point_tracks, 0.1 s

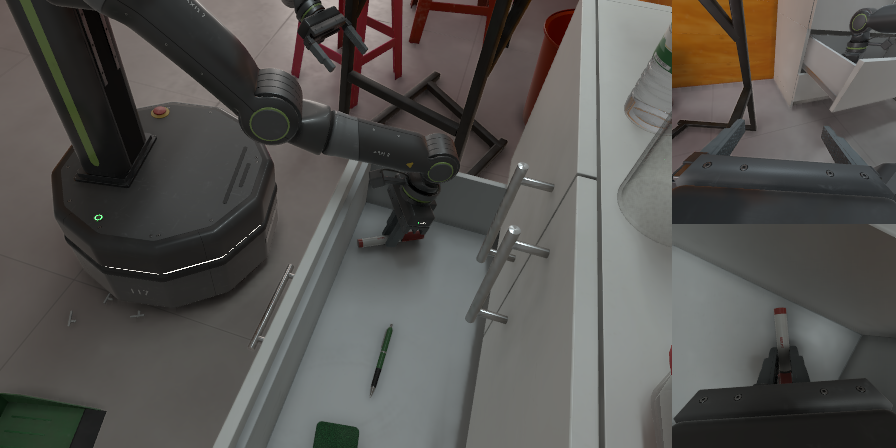R 108 25 994, -30 65 70, -20 -76 62, 15. L 26 -400 1200, 63 78 -1, -66 53 -53, 110. Camera 800, 5 -64 -76
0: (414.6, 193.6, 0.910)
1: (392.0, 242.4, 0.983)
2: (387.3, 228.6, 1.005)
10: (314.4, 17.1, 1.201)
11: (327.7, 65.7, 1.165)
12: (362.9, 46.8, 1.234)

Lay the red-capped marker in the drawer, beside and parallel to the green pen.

0: (414.0, 200.4, 0.875)
1: (390.4, 248.2, 0.951)
2: (386.7, 240.1, 0.963)
10: (314.3, 17.1, 1.200)
11: (327.6, 65.7, 1.165)
12: (362.9, 46.7, 1.234)
